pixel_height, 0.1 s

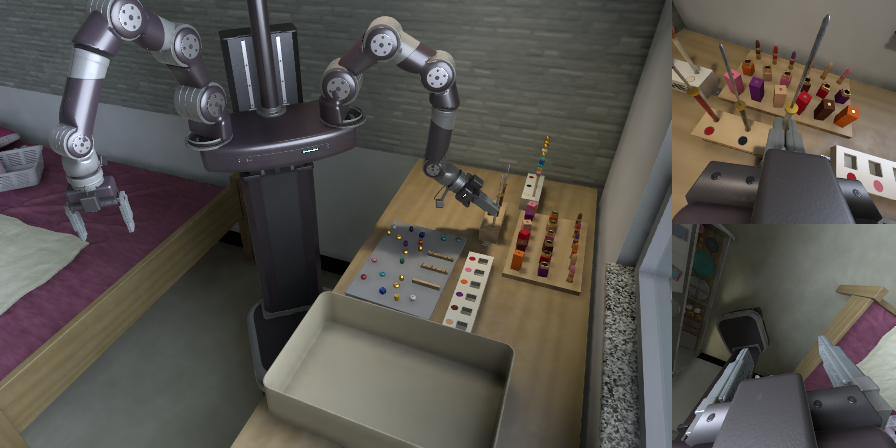R -556 651 901, 0 100 0, -97 0 -26, 94. L 430 843 1200, 78 57 -24, -30 0 -96, 6. Base. Camera 951, -3 59 81, 100 4 0

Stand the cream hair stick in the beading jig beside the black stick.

R106228301 L491214087500500500494 B500500500
